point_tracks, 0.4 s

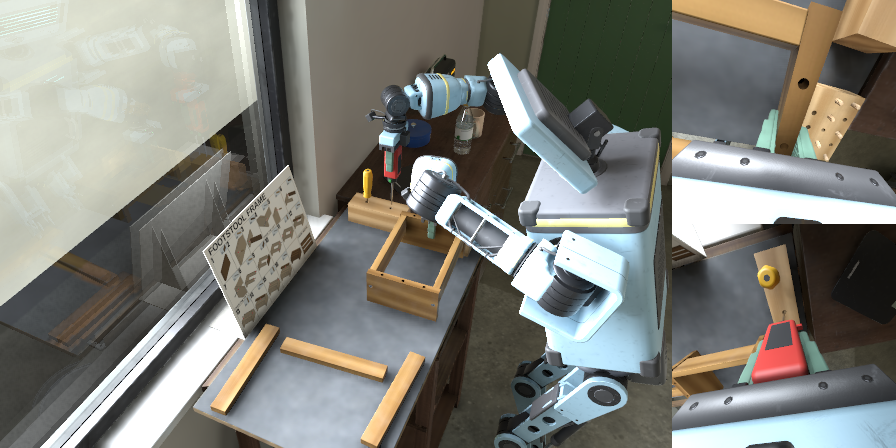R 172 -183 1808, 3 78 62, 45 -57 69, 42. L 288 23 1774, 4 76 65, 42 -61 68, 18. Base. Camera 2078, -4 -78 -62
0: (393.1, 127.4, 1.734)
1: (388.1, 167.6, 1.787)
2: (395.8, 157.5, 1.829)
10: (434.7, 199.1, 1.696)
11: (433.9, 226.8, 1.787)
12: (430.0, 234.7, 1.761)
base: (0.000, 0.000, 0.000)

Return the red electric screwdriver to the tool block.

0: (393.4, 127.3, 1.733)
1: (388.9, 166.7, 1.790)
2: (395.4, 158.2, 1.826)
10: (436.2, 196.7, 1.698)
11: (433.4, 228.1, 1.778)
12: (431.3, 231.9, 1.764)
